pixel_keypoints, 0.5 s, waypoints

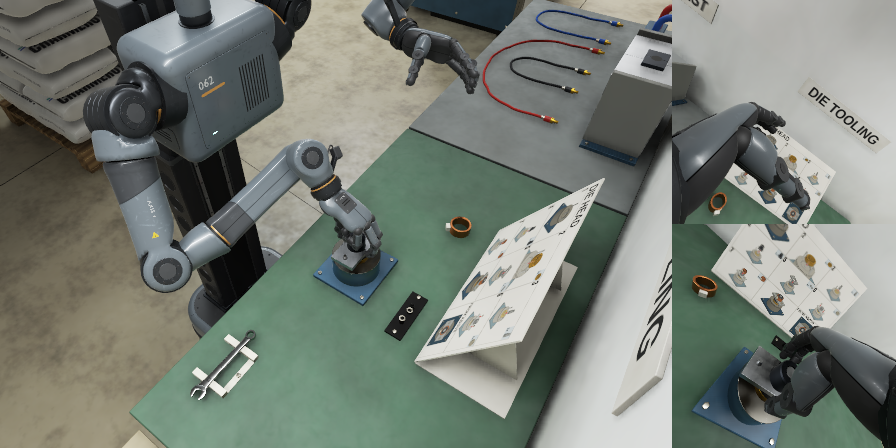R 45 37 1044, 4 70 72, 80 41 -44, 63, tips 17 7 124, 27 87 124, 6 86 125, -13 40 66. L 203 -279 914, 1 90 -43, -100 3 5, 96, tips 17 13 122, 29 -106 123, 6 -107 125, -18 -107 121. Base. Camera 918, -3 -65 -76

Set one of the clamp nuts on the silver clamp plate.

R519454485503503488537529484t500500500i500500500m500500500r500500500 L598213500 B500500500
